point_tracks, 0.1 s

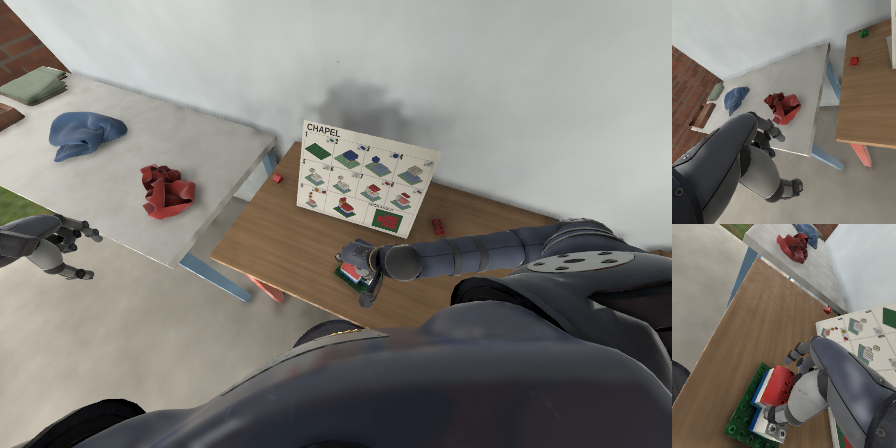R 45 129 648, 1 50 87, -79 -53 31, 46, tips 15 5 125, 14 89 125, 6 43 67, -10 41 59, -22 40 53. L -455 57 414, -1 50 87, 29 83 -48, 40, tips 15 -9 124, 15 -84 126, 6 -43 74, -10 -40 66, -21 -39 59. Base. Head -17 60. Camera 706, 0 -50 -87
0: (353.2, 251.7, 0.543)
1: (359.9, 274.6, 0.637)
2: (341.5, 261.2, 0.658)
3: (0.015, 0.005, 0.125)
4: (0.014, 0.089, 0.125)
5: (0.006, 0.043, 0.067)
6: (-0.010, 0.041, 0.059)
7: (-0.022, 0.040, 0.053)
10: (7.3, 220.6, 0.310)
11: (85.2, 268.7, 0.400)
12: (92.6, 239.9, 0.428)
13: (0.015, -0.009, 0.124)
14: (0.015, -0.084, 0.126)
15: (0.006, -0.043, 0.074)
16: (-0.010, -0.040, 0.066)
17: (-0.021, -0.039, 0.059)
base: (0.000, 0.000, 0.000)
head: (-0.299, 1.049)

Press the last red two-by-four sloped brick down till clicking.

0: (355.0, 248.5, 0.539)
1: (359.3, 270.5, 0.635)
2: (344.9, 260.0, 0.651)
3: (0.015, 0.015, 0.125)
4: (0.015, 0.078, 0.125)
5: (0.006, 0.044, 0.074)
6: (-0.010, 0.040, 0.066)
7: (-0.021, 0.039, 0.060)
10: (7.4, 220.8, 0.311)
11: (85.3, 268.8, 0.400)
12: (92.7, 239.9, 0.429)
13: (0.015, -0.009, 0.125)
14: (0.015, -0.085, 0.126)
16: (-0.010, -0.040, 0.065)
17: (-0.021, -0.039, 0.058)
base: (0.000, 0.000, 0.001)
head: (-0.296, 1.048)
